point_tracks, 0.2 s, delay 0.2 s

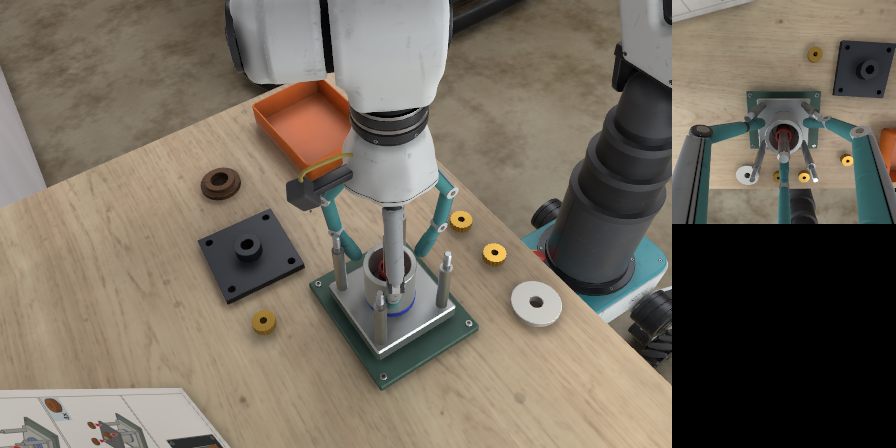R 56 44 602, 8 61 79, -2 -79 61, 66, tips 0 -39 199, 34 20 199, -34 20 199. Camera 594, -8 -61 -79
0: (388.3, 190.2, 0.507)
1: (391.8, 301.2, 0.576)
2: (385.7, 232.2, 0.628)
3: (0.000, -0.039, 0.199)
4: (0.034, 0.020, 0.199)
5: (-0.034, 0.020, 0.199)

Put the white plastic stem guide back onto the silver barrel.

0: (388.3, 138.1, 0.457)
1: (392.2, 266.5, 0.526)
2: (385.5, 194.6, 0.578)
5: (-0.034, 0.020, 0.200)
